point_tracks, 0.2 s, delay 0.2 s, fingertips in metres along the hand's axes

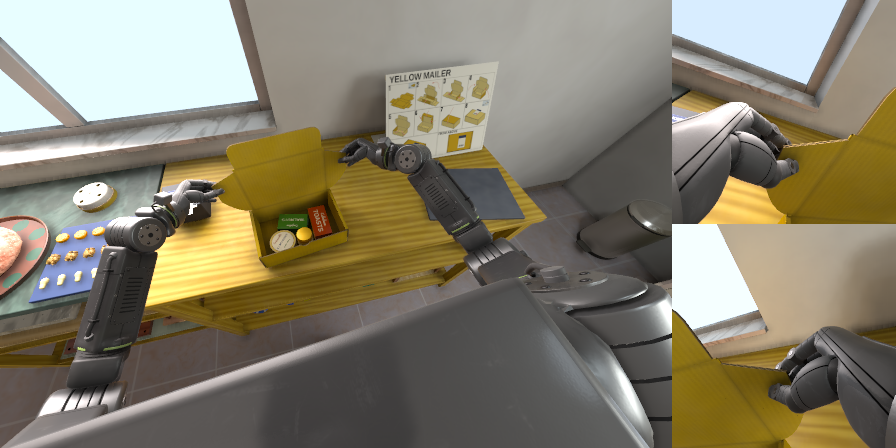R 15 -187 639, -88 32 36, -9 -85 52, 0, tips 13 32 104, 19 42 104, 3 44 105, -10 44 103, -23 41 92. L -301 -88 576, 72 -18 67, 57 70 -43, 0, tips 13 -34 104, 18 -44 105, 3 -45 105, -10 -47 101, -24 -41 92. Base. Head -17 58. Camera 632, 0 -53 -85
0: (380.2, 138.3, 0.596)
1: (340.6, 159.8, 0.633)
2: (339.8, 154.9, 0.644)
3 thumb: (0.013, 0.032, 0.104)
4 index: (0.019, 0.042, 0.104)
5 middle: (0.003, 0.044, 0.105)
6 ring: (-0.010, 0.044, 0.103)
7 little: (-0.023, 0.041, 0.092)
10: (159.9, 193.0, 0.496)
11: (219.3, 191.3, 0.572)
12: (216.6, 186.4, 0.581)
13 thumb: (0.013, -0.034, 0.104)
14 index: (0.018, -0.044, 0.105)
15 middle: (0.003, -0.045, 0.105)
16 ring: (-0.010, -0.047, 0.101)
17 little: (-0.024, -0.041, 0.092)
base: (0.000, 0.000, 0.000)
head: (-0.296, 1.013)

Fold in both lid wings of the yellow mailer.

0: (382.3, 150.1, 0.572)
1: (340.3, 163.3, 0.625)
2: (341.6, 158.4, 0.636)
3 thumb: (0.015, 0.050, 0.096)
4 index: (0.017, 0.034, 0.100)
5 middle: (0.004, 0.039, 0.102)
6 ring: (-0.010, 0.040, 0.101)
10: (167.0, 205.7, 0.477)
11: (222.1, 194.3, 0.566)
12: (217.2, 190.5, 0.573)
13 thumb: (0.015, -0.050, 0.096)
14 index: (0.017, -0.035, 0.100)
15 middle: (0.004, -0.037, 0.102)
16 ring: (-0.010, -0.046, 0.101)
17 little: (-0.023, -0.042, 0.092)
head: (-0.298, 1.011)
